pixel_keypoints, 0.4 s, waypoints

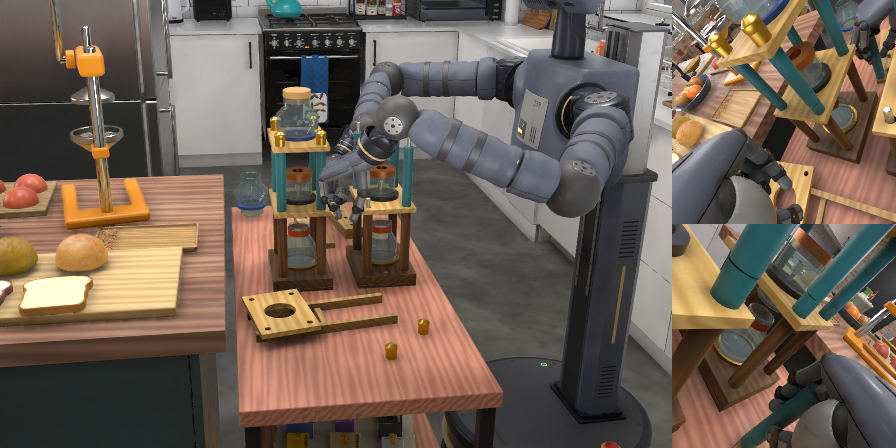R -38 -26 1752, -20 96 20, -73 -1 -68, 12, tips 15 33 124, 24 60 126, 6 62 125, -10 40 62, -21 40 56. L 17 -18 1416, -1 93 36, 87 19 -46, 7, tips 15 -31 124, 16 -62 125, 7 -43 74, -10 -40 66, -22 -39 60. Base. Camera 699, 0 -93 -36

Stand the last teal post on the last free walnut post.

R495364487488444485481443490t502510497i499494498m500494498r500501495l500501497 L509389500516486499501481501t500500500i500501500m499500500r500500500l500500500
